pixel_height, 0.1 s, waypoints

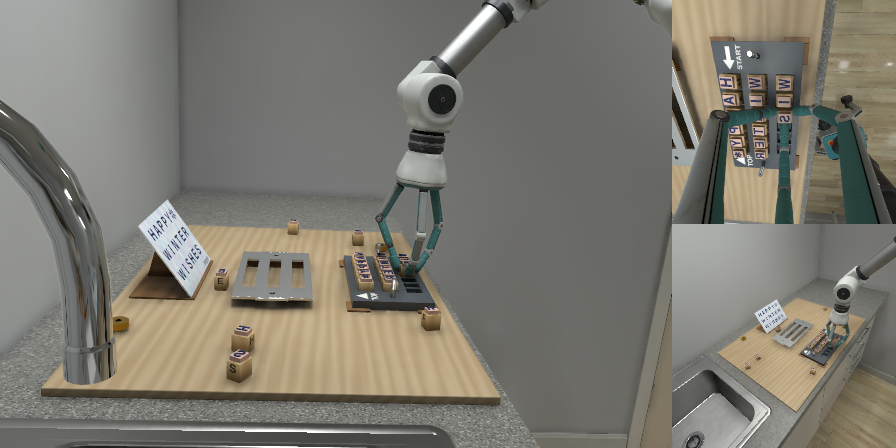R 141 316 965, -6 100 0, 90 6 -44, 21, tips 0 -18 199, 16 11 199, -12 7 198. Base. Camera 360, 1 25 97, 100 -5 0

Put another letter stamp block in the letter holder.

R406265044500500499506t500497500i502501500m497501500 B500499500
